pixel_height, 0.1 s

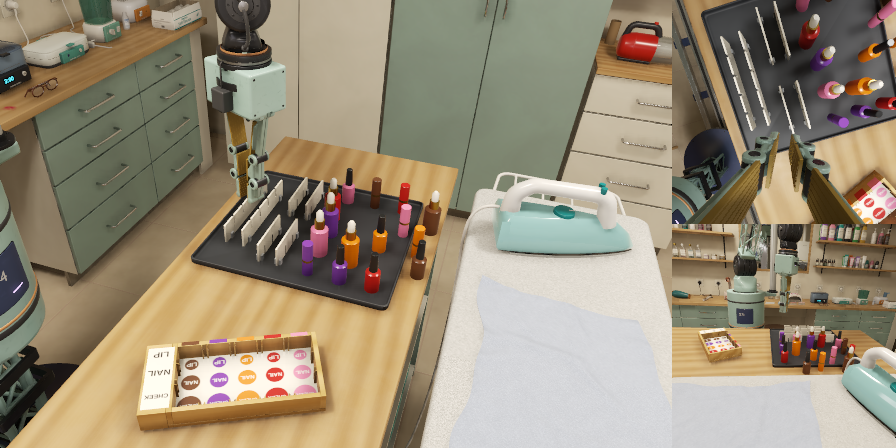R -139 560 895, -1 100 -2, 74 -1 -67, 18. Camera 729, 2 58 81, 100 -4 0

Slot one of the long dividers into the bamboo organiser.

R254184143503480499500
